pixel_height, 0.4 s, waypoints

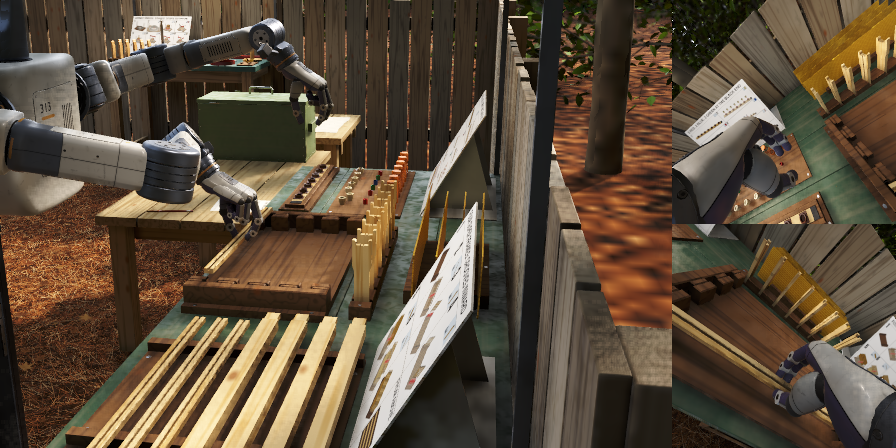R -200 545 1644, 7 100 -6, 98 -8 -16, 14, tips 14 33 124, 23 61 125, 6 61 126, -10 43 56, -21 38 53. L -63 360 1959, 0 100 0, -99 0 17, 29, tips 15 -25 124, 24 -69 125, 6 -69 125, -10 -40 66, -21 -39 60. Base. Camera 603, 0 30 95, 100 0 0

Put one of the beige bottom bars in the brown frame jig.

R242244032502501500486t501520493i500491497m499488495r500500500l500501500 L309118243500500500500t500500500i500500500m500500500r500500500l500500500 B500500500
